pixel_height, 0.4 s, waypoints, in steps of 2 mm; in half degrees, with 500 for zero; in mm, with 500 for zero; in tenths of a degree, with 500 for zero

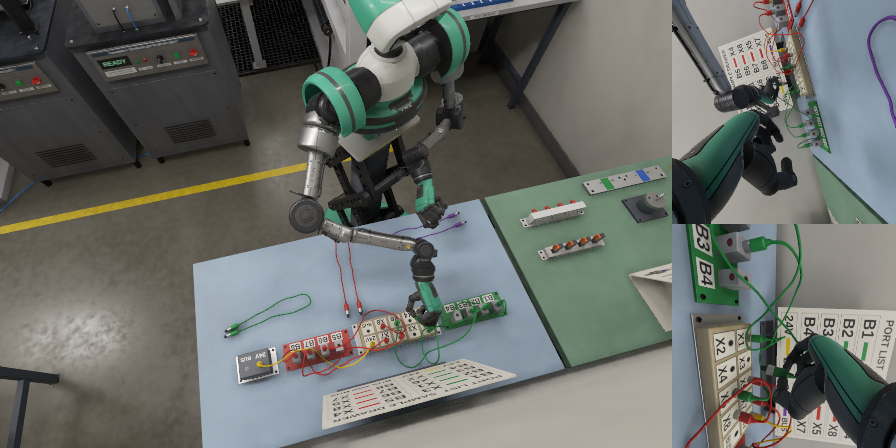R 198 1059 242, -49 70 -51, 72 0 -69, 3, tips 18 34 106, 18 58 107, 6 45 62, -10 43 56, -22 42 51. L 303 997 540, 74 49 -45, 52 0 85, 15, tips 17 -26 106, 17 -68 108, 6 -43 74, -10 -40 66, -21 -39 59. Base. Camera 2021, -3 88 47, 100 3 0

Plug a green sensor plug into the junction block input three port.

R412332465479524524497t501513494i503487494m500500500r500500500l500500500 L441220512500500500499t500501500i500500500m500500500r500500500l500500499 B500500500
